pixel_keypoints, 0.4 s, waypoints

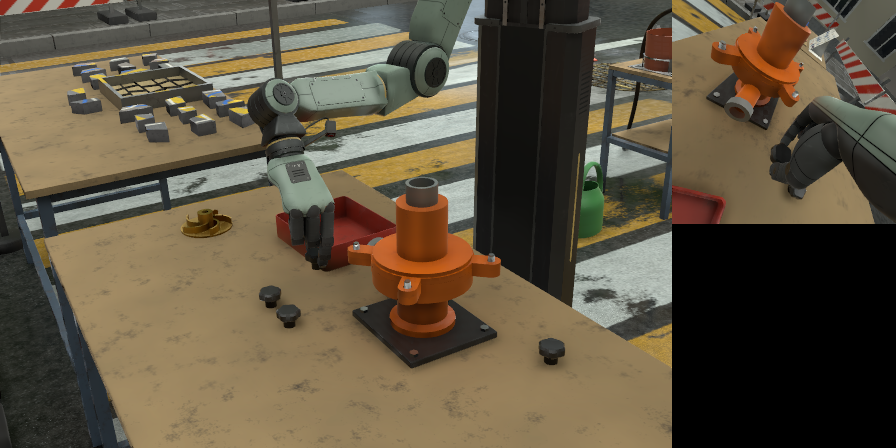R -32 46 1293, 6 91 42, 35 37 -86, 19, tips 19 30 148, 20 82 150, 8 54 75, -13 52 67. Base. Camera 1440, -5 -91 -41

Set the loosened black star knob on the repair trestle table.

R472487519474578513479587523t501518496i502483496m500500500r500500500 B500500500
